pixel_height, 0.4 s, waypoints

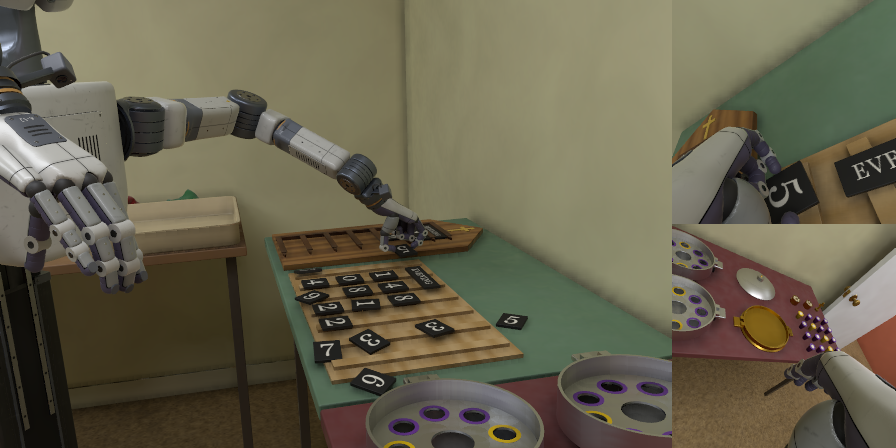R -233 165 543, 0 100 0, 90 0 -43, 96, tips 15 -12 123, 21 106 124, 4 106 125, -13 107 122, -28 104 102. L 137 446 1454, 0 100 0, -92 1 -40, 25, tips 16 -19 107, 17 -74 108, 6 -44 66, -10 -41 59, -22 -41 53. Base. Camera 488, -1 25 97, 100 5 0

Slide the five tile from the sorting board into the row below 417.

R080265323 L401239061500448500486t501497499i500503498m500499499r500499499l500500499 B500500500
